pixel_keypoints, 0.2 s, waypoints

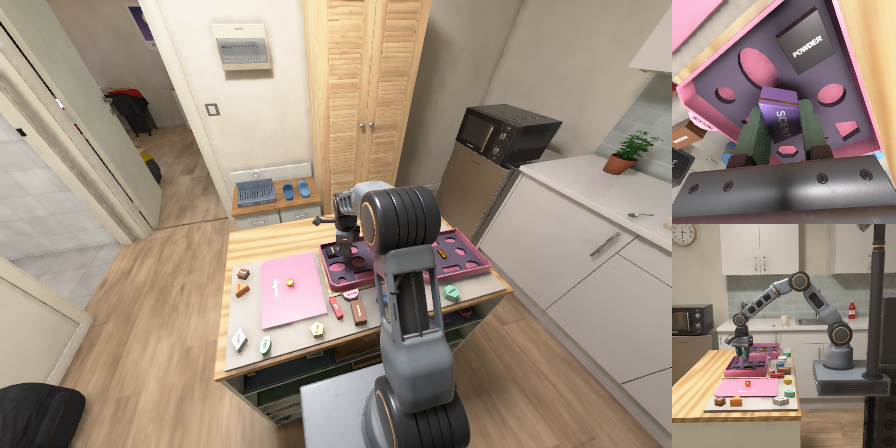R 31 81 793, 0 75 66, 12 -65 75, 31. Base. Camera 1581, 0 -75 -66

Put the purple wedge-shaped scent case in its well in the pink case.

R521485530520530534518518523 B500500500
